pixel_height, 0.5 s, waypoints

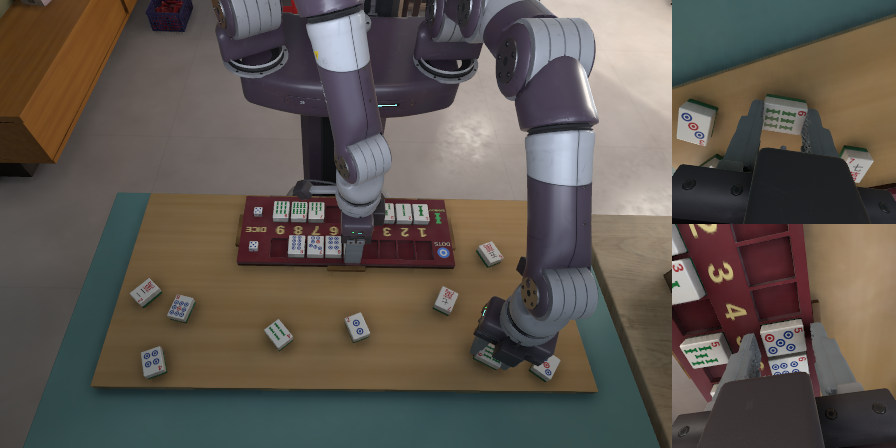R 48 654 396, 0 100 -1, 0 -1 -100, 51. L 268 663 202, -1 100 -1, -88 0 47, 39. Base. Camera 710, 2 83 56, 100 -3 0

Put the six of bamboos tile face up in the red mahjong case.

R318254079498559498503 L464311087500455500461 B500500500
